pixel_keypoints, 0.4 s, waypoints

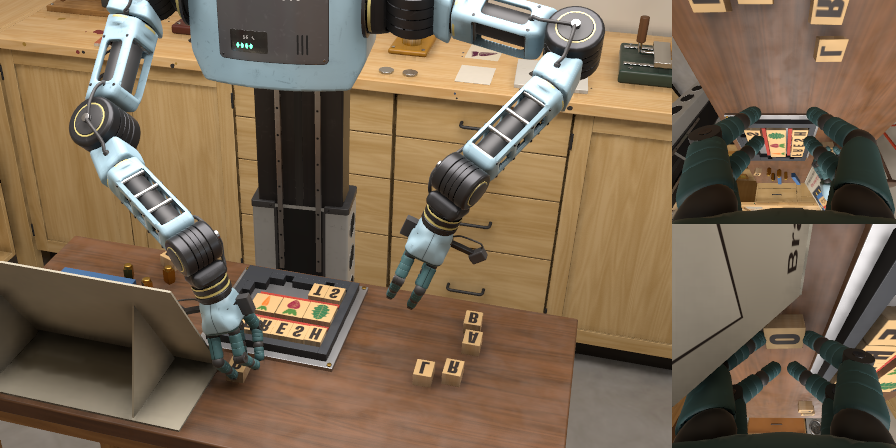R -146 224 1488, 33 85 42, 22 -50 84, 35, tips 19 -25 131, 19 26 131, -19 11 128, -19 -11 127. L 117 102 1501, -32 76 57, -28 49 -82, 47, tips 19 31 131, 19 -32 131, -19 -31 131, -19 31 131. Base. Camera 991, 0 -86 -51

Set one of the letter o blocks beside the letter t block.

R383577485409677492415655484t500504500i500494499m500509503r500491503 L597509500565606501574575499t500501500i500500500m500501500r500500500 B500500500
